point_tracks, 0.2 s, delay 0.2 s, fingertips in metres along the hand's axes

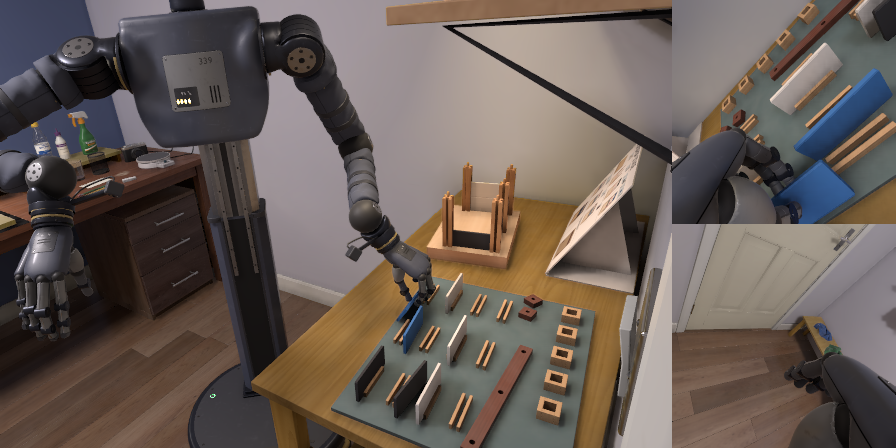R -430 140 770, 9 90 42, 12 41 -90, 96, tips 15 -12 123, 21 106 124, 4 106 125, -13 107 122, -28 104 102. L 178 169 1073, 16 83 53, -86 -15 49, 9, tips 15 -35 125, 24 -59 125, 6 -59 125, -10 -40 66, -22 -39 60. Base. Camera 664, -9 -90 -42
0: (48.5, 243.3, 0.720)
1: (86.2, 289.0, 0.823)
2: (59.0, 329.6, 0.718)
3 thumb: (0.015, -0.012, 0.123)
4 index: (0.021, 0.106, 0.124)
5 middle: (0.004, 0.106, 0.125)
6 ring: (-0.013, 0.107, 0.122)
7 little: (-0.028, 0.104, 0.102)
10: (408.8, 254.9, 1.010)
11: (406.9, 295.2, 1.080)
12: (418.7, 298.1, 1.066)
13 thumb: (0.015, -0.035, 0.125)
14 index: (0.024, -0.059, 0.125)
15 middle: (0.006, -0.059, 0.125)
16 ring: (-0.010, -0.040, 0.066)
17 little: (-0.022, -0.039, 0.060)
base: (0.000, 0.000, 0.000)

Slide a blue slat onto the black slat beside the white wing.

0: (48.5, 243.4, 0.720)
1: (86.2, 289.1, 0.823)
2: (59.1, 329.7, 0.718)
10: (408.8, 254.9, 1.010)
11: (408.6, 295.7, 1.078)
12: (416.9, 297.7, 1.068)
13 thumb: (0.016, -0.042, 0.123)
14 index: (0.023, -0.056, 0.125)
15 middle: (0.006, -0.056, 0.125)
17 little: (-0.021, -0.039, 0.059)
